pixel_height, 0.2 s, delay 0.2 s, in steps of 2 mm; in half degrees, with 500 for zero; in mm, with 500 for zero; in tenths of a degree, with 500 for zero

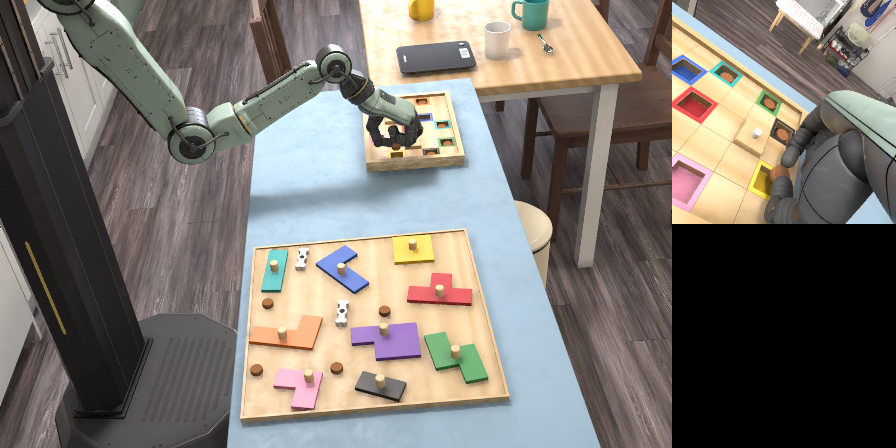R 53 1002 1554, 1 100 -1, 100 -1 -6, 4, tips 22 38 128, 24 70 131, 8 52 85, -13 49 76. Base. Camera 1848, -5 61 79, 100 9 0

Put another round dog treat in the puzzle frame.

R397150418501500499498t500501499i500499499m500500500r500500500
